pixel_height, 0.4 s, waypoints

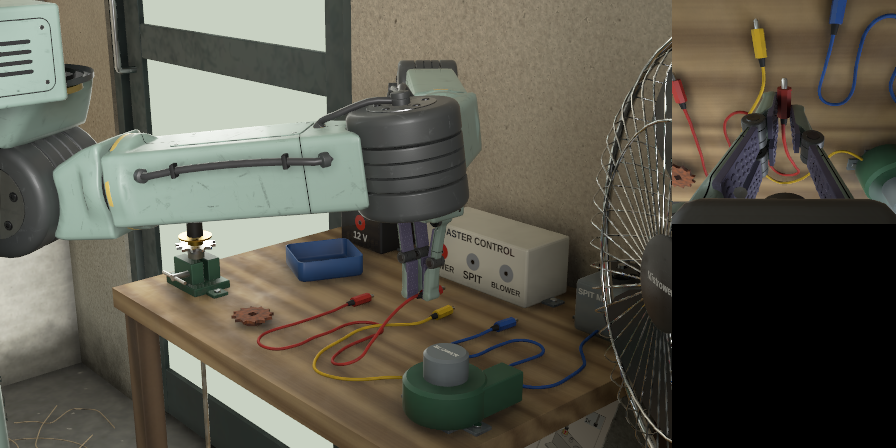R 104 450 1153, 0 100 0, 62 0 -79, 11. Base. Camera 520, 0 30 95, 100 2 0

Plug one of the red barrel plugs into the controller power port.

R415217139500499500489 B500500500
